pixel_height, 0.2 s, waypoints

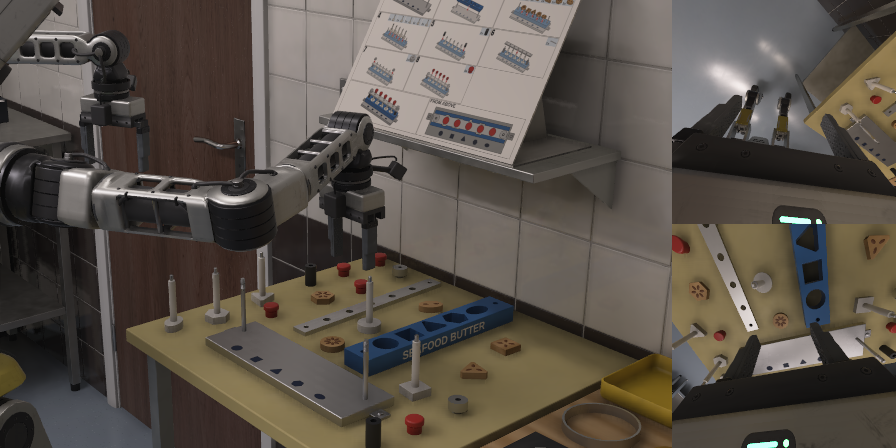R 29 593 1587, 3 100 2, 63 0 -77, 70. L -405 509 1856, 0 100 0, 91 0 -42, 110. Base. Camera 757, 0 32 95, 100 0 0

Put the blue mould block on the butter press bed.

R377272132504500496495 L115160248 B500500500
